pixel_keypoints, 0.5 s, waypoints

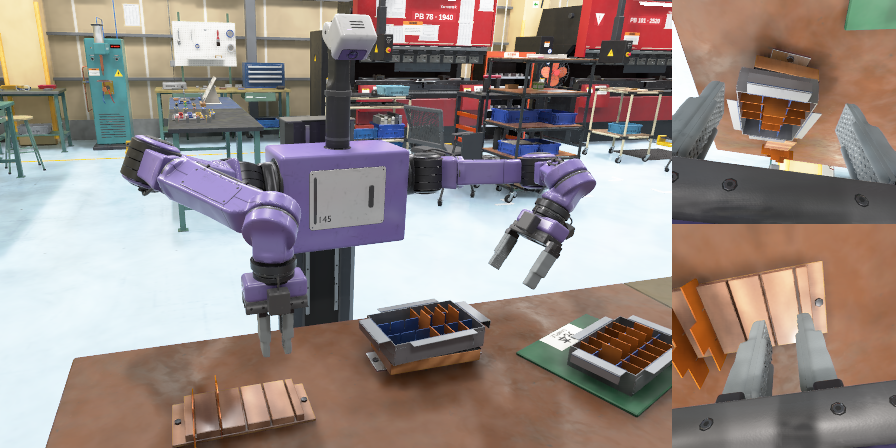R -97 195 830, -1 94 33, 96 -9 28, 24. L 354 95 1032, -52 85 7, 37 29 -88, 94. Base. Camera 560, 2 -95 -32

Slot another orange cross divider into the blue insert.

R381605458372713459401706459 L707493500
